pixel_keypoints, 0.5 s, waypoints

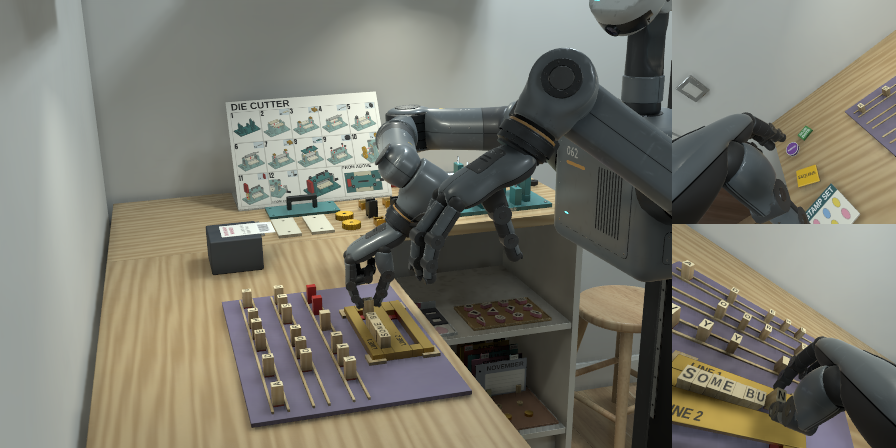R 56 129 1432, 3 96 29, -100 1 6, 4, tips 18 32 124, 25 61 125, 6 44 67, -13 41 59. L 152 39 960, 4 95 31, 96 -12 24, 96, tips 17 13 122, 29 -106 123, 6 -107 125, -18 -107 121. Camera 1449, -4 -95 -31

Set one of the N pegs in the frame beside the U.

R531529503540627503524627503t500499500i500501500m500500500r500500500 L630399500
